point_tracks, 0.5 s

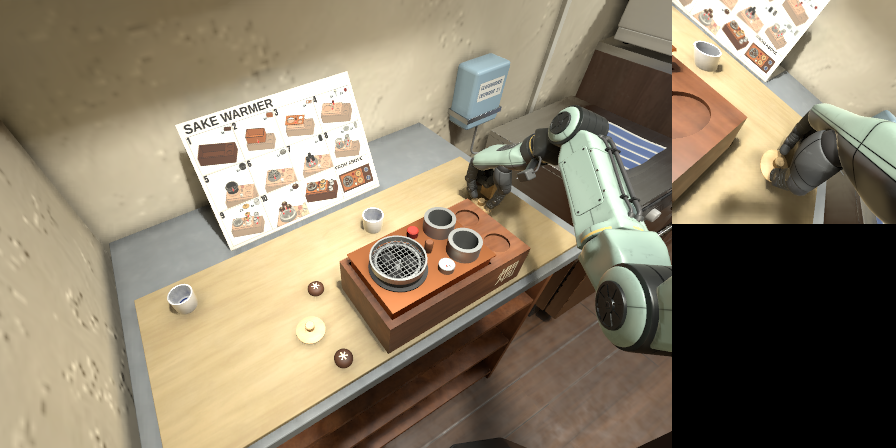R 349 -64 867, 7 69 72, -57 -56 60, 14, tips 20 33 149, 21 80 150, 8 52 89, -13 49 80. Base. Camera 651, -7 -69 -72
0: (494.5, 154.2, 0.781)
1: (487.9, 199.8, 0.857)
2: (476.3, 192.4, 0.877)
3: (0.020, 0.033, 0.149)
4: (0.021, 0.080, 0.150)
5: (0.008, 0.052, 0.089)
6: (-0.013, 0.049, 0.080)
base: (0.000, 0.000, 0.000)

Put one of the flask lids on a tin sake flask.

0: (494.0, 155.9, 0.783)
1: (485.5, 199.8, 0.863)
2: (477.8, 194.9, 0.876)
3: (0.020, 0.041, 0.149)
4: (0.022, 0.070, 0.150)
